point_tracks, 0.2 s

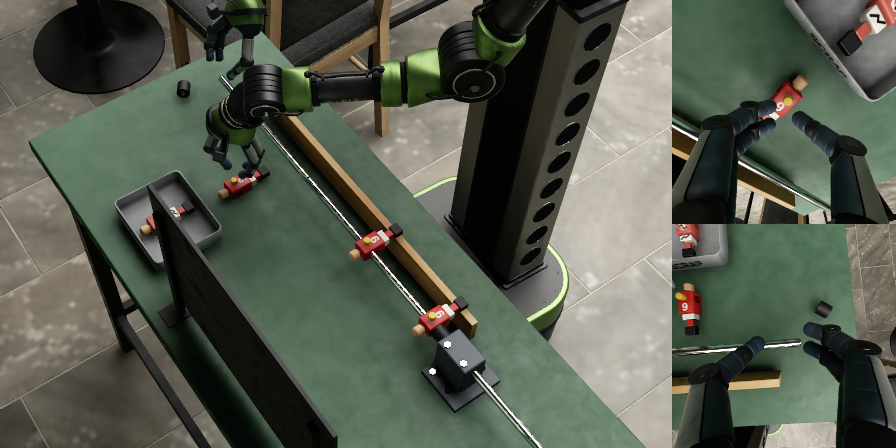R -219 -313 1934, -42 73 55, -57 -68 47, 42, tips 0 -30 145, 12 29 147, -12 29 147. L -187 -109 1850, 0 57 82, -95 -24 17, 17, tips 0 18 145, 12 -17 146, -12 -16 146. Base. Camera 1530, 1 -57 -82
0: (245.5, 10.4, 1.869)
1: (231.2, 72.0, 1.920)
2: (214.8, 52.8, 1.949)
3: (0.000, -0.030, 0.145)
4: (0.012, 0.029, 0.147)
5: (-0.012, 0.029, 0.147)
10: (229.4, 122.5, 1.751)
11: (225.7, 162.5, 1.853)
12: (244.2, 167.1, 1.847)
13: (0.000, 0.018, 0.145)
14: (0.012, -0.017, 0.146)
15: (-0.012, -0.016, 0.146)
base: (0.000, 0.000, 0.000)

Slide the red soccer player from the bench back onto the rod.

0: (245.7, 10.5, 1.869)
1: (231.4, 72.1, 1.920)
2: (214.9, 52.9, 1.949)
4: (0.012, 0.030, 0.147)
10: (227.7, 124.1, 1.758)
11: (223.5, 163.7, 1.860)
12: (242.2, 168.4, 1.854)
13: (0.000, 0.018, 0.146)
14: (0.012, -0.016, 0.146)
15: (-0.012, -0.016, 0.147)
